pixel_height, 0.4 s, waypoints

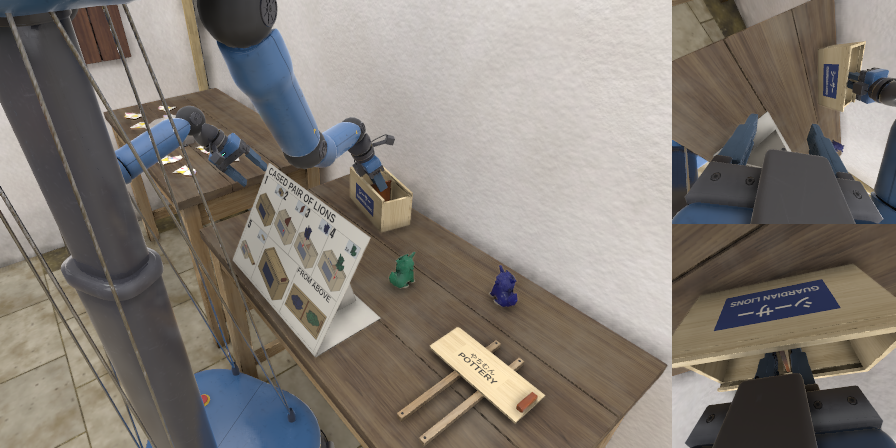R 127 704 1224, 41 90 17, -39 0 92, 22. L -252 604 1126, 61 78 14, 79 -61 -4, 72. Base. Camera 803, -1 57 82, 100 2 0

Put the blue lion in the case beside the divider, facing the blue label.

R380173136500501500501 L252172199
